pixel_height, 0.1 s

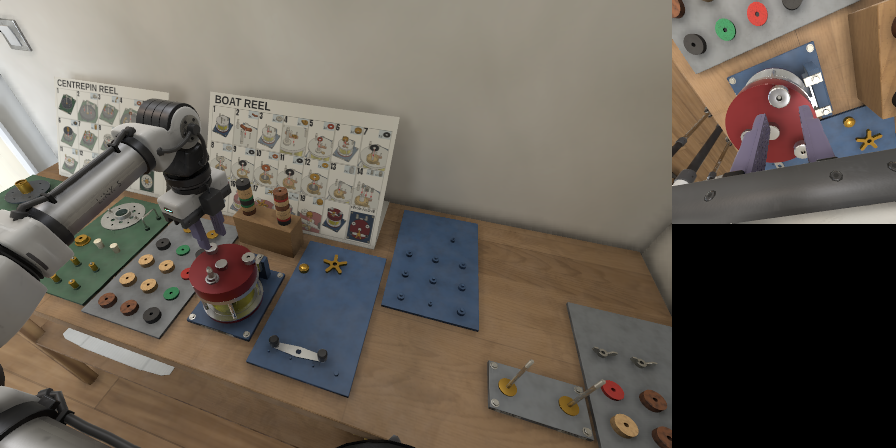R -236 432 431, 0 100 0, 45 0 89, 32. Base. Head 18 43. Camera 603, 0 68 73, 100 0 0

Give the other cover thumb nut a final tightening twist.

R209241151500476500500 B500500500 E499500
